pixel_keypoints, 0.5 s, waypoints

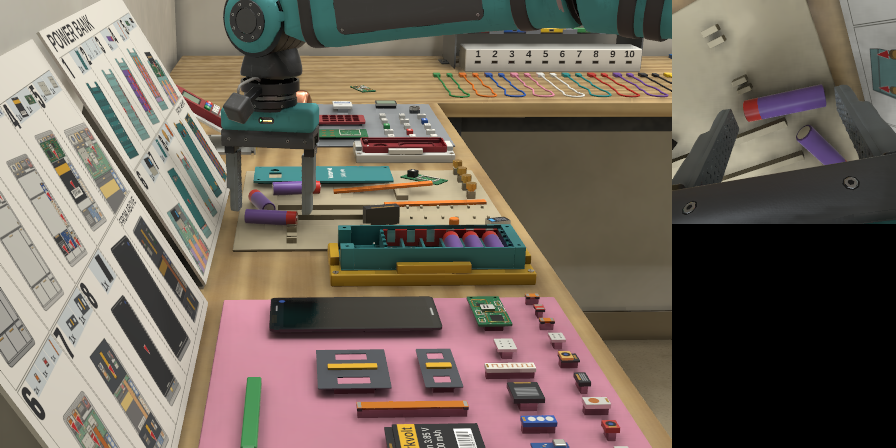R -79 -27 1216, -1 95 31, -99 -5 14, 78. Camera 1208, 1 -95 -31

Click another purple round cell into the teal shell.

R434328501458472503413469499
